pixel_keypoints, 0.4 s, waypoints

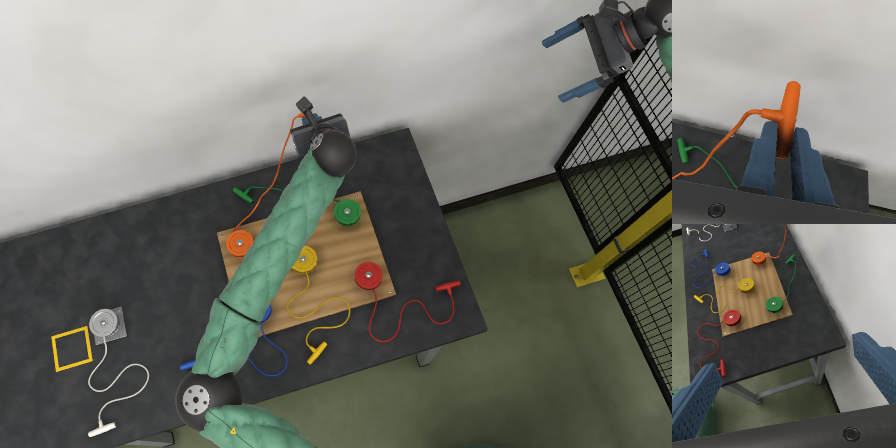R 425 -297 1186, -72 32 62, -16 -94 30, 110. L -54 -224 1344, -23 -44 87, 94 -32 9, 13. Camera 1541, -3 -35 -93

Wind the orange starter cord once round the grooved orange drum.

R782221500728312500710225500 L532392529522363527514367528
